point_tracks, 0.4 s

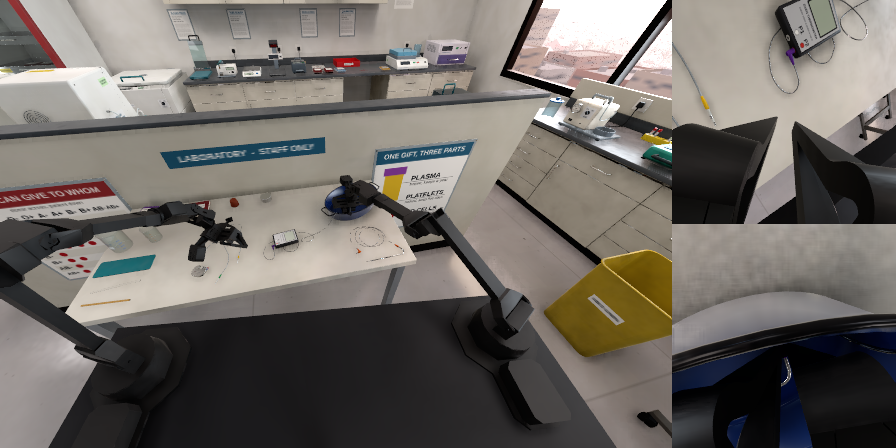R 38 -57 1030, -23 42 88, -94 14 -31, 5. L -323 77 778, 45 55 71, 83 4 -56, 14. Camera 1509, 0 -71 -71
0: (350.8, 197.2, 0.925)
1: (345.8, 210.4, 1.034)
2: (340.7, 211.0, 1.027)
10: (213.1, 226.8, 0.693)
11: (244.9, 245.7, 0.769)
12: (239.0, 244.8, 0.788)

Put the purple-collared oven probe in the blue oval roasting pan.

0: (350.8, 197.3, 0.926)
1: (347.2, 210.1, 1.038)
2: (339.1, 211.2, 1.026)
10: (213.1, 226.8, 0.693)
11: (244.9, 245.7, 0.769)
12: (239.1, 244.8, 0.788)
